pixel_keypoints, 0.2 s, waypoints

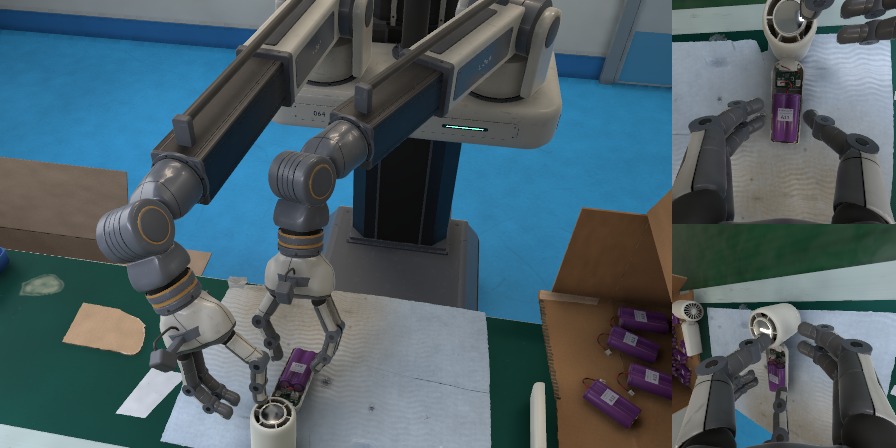R -116 215 750, 44 85 30, -87 31 39, 29, tips 0 -23 145, 12 23 147, -12 23 147. L -52 177 825, -4 96 26, -97 -10 24, 42, tips 0 30 145, 12 -29 147, -12 -29 147. Camera 1503, -1 -73 -68

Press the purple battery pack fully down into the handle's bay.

R347623490414733489379747492t500501500i500500500m500500500 L463571504448691500475698507t500488501i500512500m500513500
